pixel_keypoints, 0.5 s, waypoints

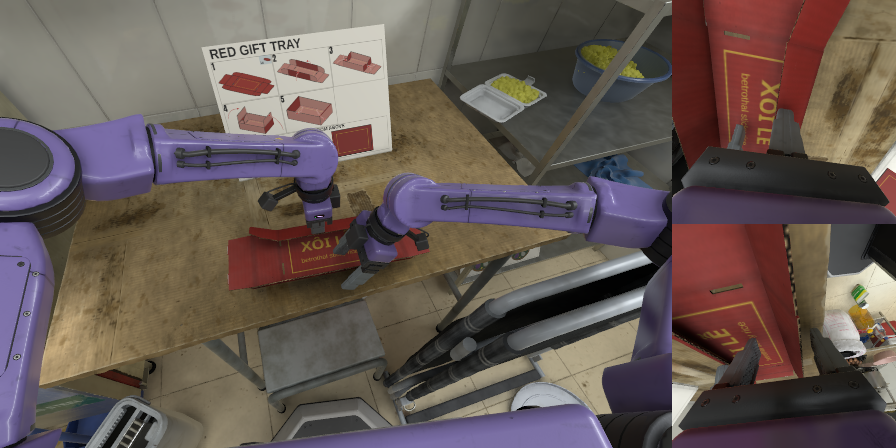R 20 86 622, -49 60 64, 20 79 -58, 70. L -40 7 665, -1 56 83, -20 -81 54, 0. Base. Head -6 54. Camera 575, 0 -59 -81

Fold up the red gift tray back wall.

R543510504505539494513585514 L479455520480502516481513517 B500500500 E499500
